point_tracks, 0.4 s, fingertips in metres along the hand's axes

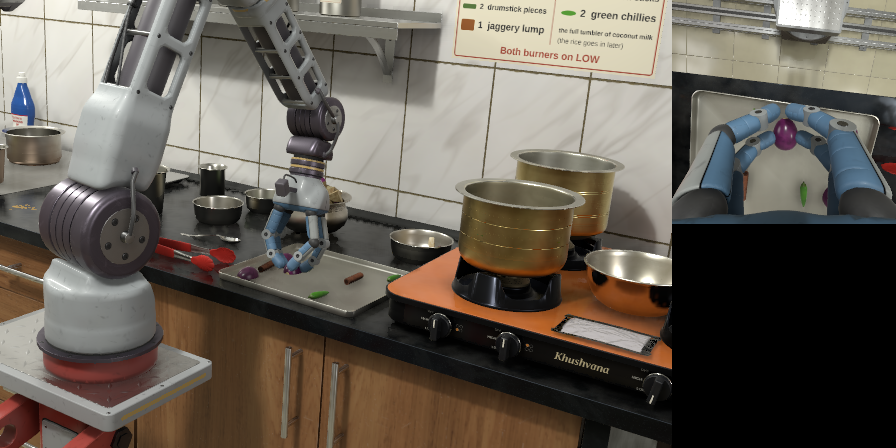R -78 66 1424, -17 99 1, -91 -16 38, 4, tips 18 -11 145, 18 9 144, -18 21 146, -18 -18 146. Camera 509, 6 -96 -27
0: (301.7, 192.4, 1.423)
1: (296.0, 262.8, 1.419)
2: (283.3, 260.2, 1.428)
3 thumb: (0.018, -0.011, 0.145)
4 index: (0.018, 0.009, 0.144)
5 middle: (-0.018, 0.021, 0.146)
6 ring: (-0.018, -0.018, 0.146)

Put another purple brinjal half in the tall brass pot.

0: (302.1, 187.3, 1.421)
1: (299.4, 258.4, 1.414)
2: (280.5, 254.6, 1.428)
3 thumb: (0.018, -0.016, 0.147)
4 index: (0.018, 0.017, 0.147)
5 middle: (-0.018, 0.014, 0.147)
6 ring: (-0.018, -0.016, 0.147)
